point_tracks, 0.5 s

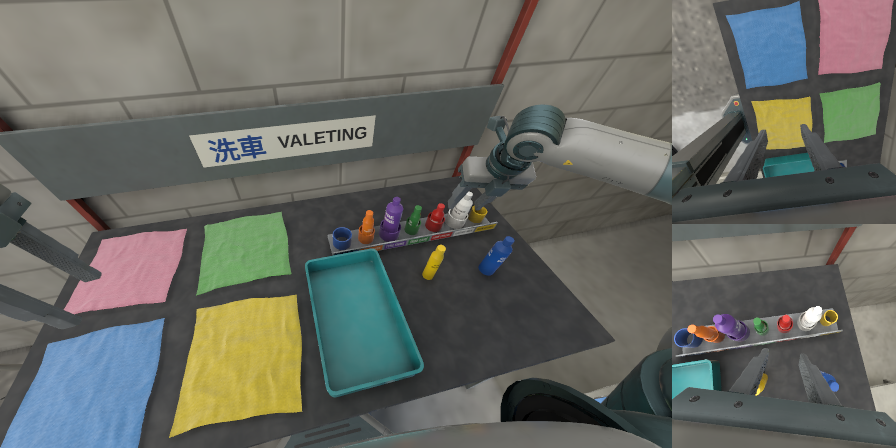R 334 -53 667, 3 37 93, 100 5 -5, 56. L -369 102 368, 14 64 76, -21 -73 65, 61. Base. Head -12 48. Camera 685, 0 -67 -74
0: (488.7, 177.8, 0.556)
1: (449.2, 201.9, 0.669)
2: (479.4, 203.3, 0.665)
10: (-24.9, 247.0, 0.277)
11: (87.4, 270.7, 0.394)
12: (62.2, 322.7, 0.341)
base: (0.000, 0.000, 0.000)
head: (-0.209, 0.837)

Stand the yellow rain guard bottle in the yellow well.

0: (471.6, 208.7, 0.532)
1: (433.7, 232.8, 0.640)
2: (464.8, 234.1, 0.638)
10: (-25.2, 247.0, 0.277)
11: (87.3, 270.7, 0.394)
12: (62.0, 322.7, 0.341)
